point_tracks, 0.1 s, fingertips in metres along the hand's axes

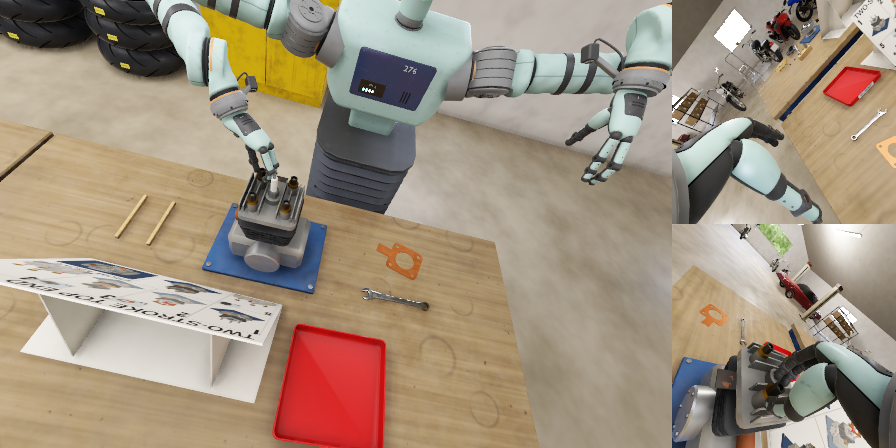R -145 -103 592, -5 70 72, 72 53 -46, 22, tips 12 22 104, 20 57 105, 6 56 105. L 435 -117 535, -20 57 80, 14 -79 60, 81, tips 13 10 103, 18 -89 104, 3 -90 105. Base. Camera 665, 20 -57 -79
0: (252.5, 112.4, 0.506)
1: (254.9, 166.1, 0.601)
2: (267.8, 175.6, 0.582)
3 thumb: (0.012, 0.022, 0.104)
4 index: (0.020, 0.057, 0.105)
5 middle: (0.006, 0.056, 0.105)
10: (648.9, 96.5, 0.439)
11: (569.9, 140.0, 0.565)
12: (589.4, 177.1, 0.504)
13 thumb: (0.013, 0.010, 0.103)
14 index: (0.018, -0.089, 0.104)
15 middle: (0.003, -0.090, 0.105)
base: (0.000, 0.000, 0.000)

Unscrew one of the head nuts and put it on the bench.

0: (253.3, 112.1, 0.506)
1: (255.8, 166.2, 0.600)
2: (267.3, 174.7, 0.583)
3 thumb: (0.013, 0.025, 0.104)
4 index: (0.020, 0.053, 0.105)
5 middle: (0.006, 0.051, 0.105)
10: (648.6, 96.2, 0.439)
11: (569.8, 139.8, 0.565)
12: (589.4, 176.9, 0.504)
